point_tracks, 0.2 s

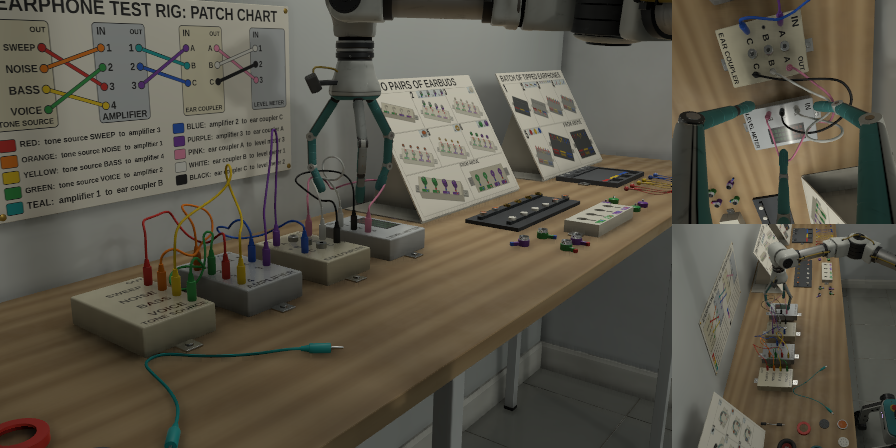R 29 -58 1100, 0 97 24, -14 -24 96, 98, tips 0 -56 199, 49 29 199, -47 26 199. Base. Camera 318, 0 -97 -25
0: (353.4, 112.9, 1.071)
1: (359.1, 194.6, 1.043)
2: (347.0, 180.7, 1.157)
3: (0.000, -0.056, 0.199)
4: (0.049, 0.029, 0.199)
5: (-0.047, 0.026, 0.199)
base: (0.000, 0.000, 0.000)

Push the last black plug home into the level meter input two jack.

0: (353.0, 107.8, 1.069)
1: (358.9, 189.7, 1.040)
2: (346.6, 176.0, 1.157)
3: (0.000, -0.057, 0.199)
4: (0.049, 0.031, 0.199)
5: (-0.049, 0.029, 0.199)
